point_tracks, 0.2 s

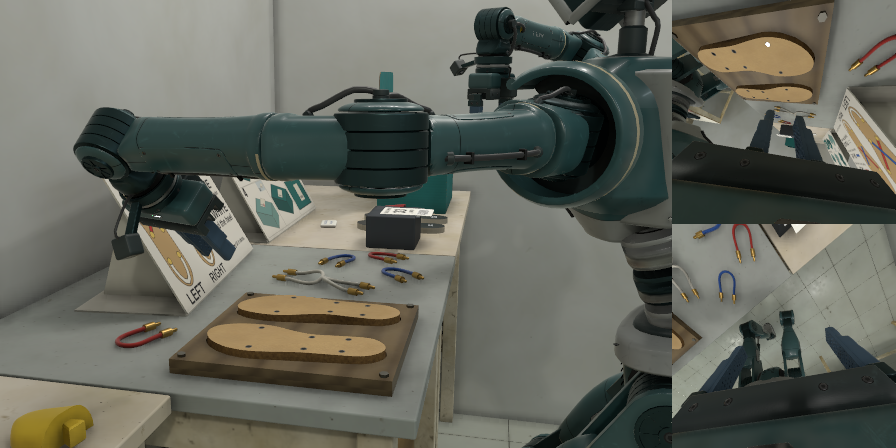R 295 -166 1293, 0 98 21, 61 -17 78, 110. L -157 30 871, 41 56 72, -82 -12 55, 28. Base. Camera 375, 0 -98 -21
0: (491.5, 72.8, 1.267)
1: (473.5, 139.2, 1.242)
2: (502.4, 134.4, 1.343)
10: (158.9, 191.4, 0.785)
11: (200.9, 243.9, 0.885)
12: (227.4, 249.0, 0.858)
base: (0.000, 0.000, 0.000)

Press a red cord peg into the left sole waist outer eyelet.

0: (492.1, 72.7, 1.267)
1: (474.1, 139.0, 1.242)
2: (502.9, 134.2, 1.343)
10: (159.9, 190.6, 0.784)
11: (201.5, 243.3, 0.884)
12: (228.1, 248.4, 0.858)
base: (0.019, 0.012, -0.065)
